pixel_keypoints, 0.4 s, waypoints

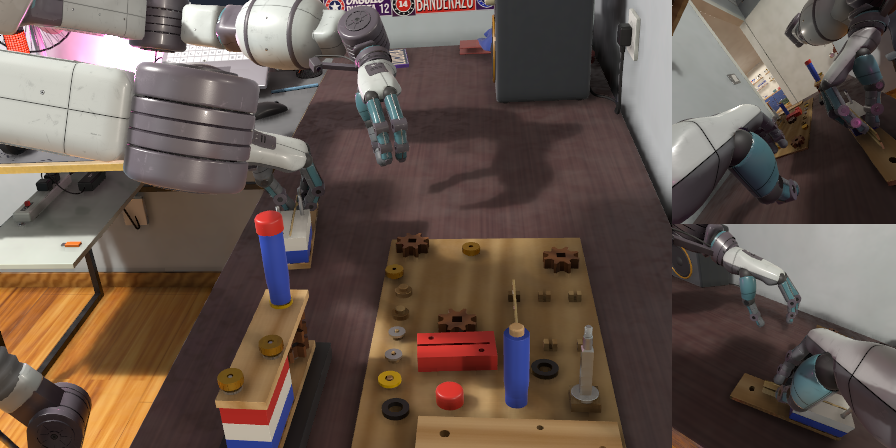R -68 -37 1339, 21 70 68, 98 -15 -15, 1, tips 21 47 153, 34 68 155, 9 68 154. L 85 -120 1377, 18 98 4, -13 -2 99, 60, tips 21 -18 154, 30 -99 155, 6 -99 154. Base. Camera 634, -10 -88 -46

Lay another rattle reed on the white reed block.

R439376498450462498465458498t500497500i500504500m500504500 L536289500544396498554391502t500500500i500500500m500500500 B500500500
